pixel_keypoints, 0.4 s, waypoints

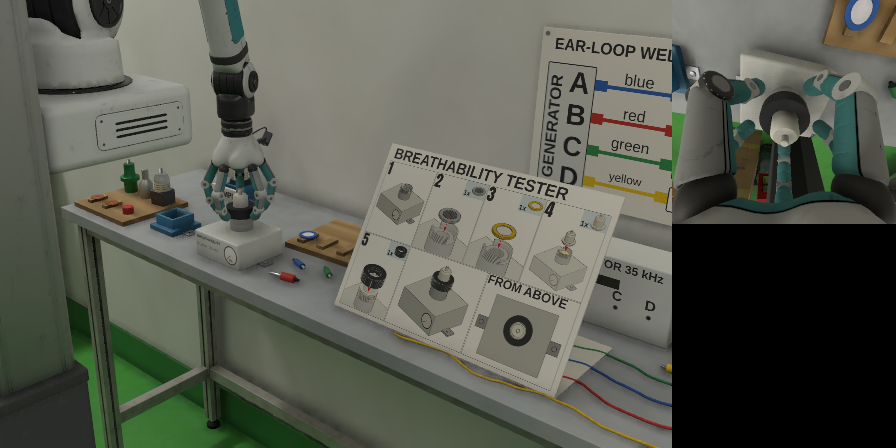R -190 -34 1531, 0 93 36, 11 36 -93, 77, tips 0 -46 146, 45 -14 146, 27 38 146, -27 38 146, -45 -14 146. Camera 624, 0 -93 -36

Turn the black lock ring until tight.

R402375497404450499404476495t500500500i500500500m500500500r500500500l500500500
